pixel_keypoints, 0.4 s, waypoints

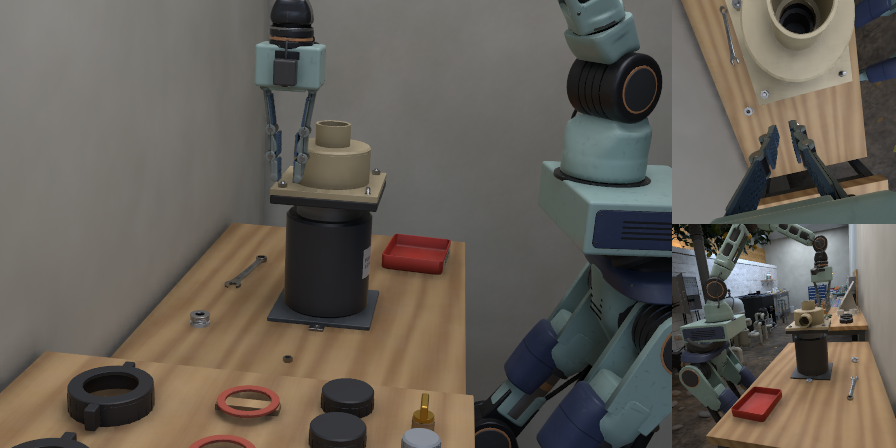R -73 -85 1327, -5 96 28, 99 8 -11, 20. Camera 571, 4 -96 -28

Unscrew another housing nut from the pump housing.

R449280543437391548458397537
